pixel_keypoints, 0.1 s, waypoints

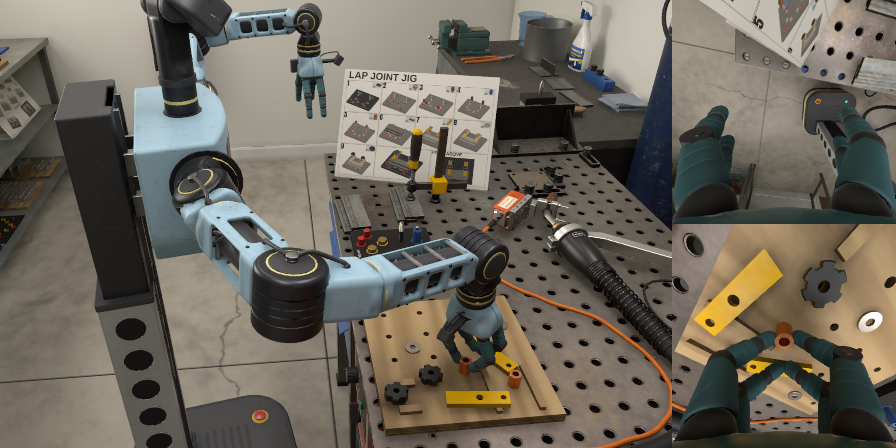R 229 220 1006, 10 80 60, -73 -35 58, 13, tips 18 -14 130, 19 15 130, -19 6 127, -19 -7 127. L -67 -320 1596, 1 85 53, 27 50 -82, 112, tips 19 66 131, 19 -66 131, -19 -66 131, -19 66 131. Base. Camera 777, -1 -85 -53

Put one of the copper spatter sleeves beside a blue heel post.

R625569539627648543616642533t500509497i500486495m500495498r500505498 L472254501480333501468308501 B500500500
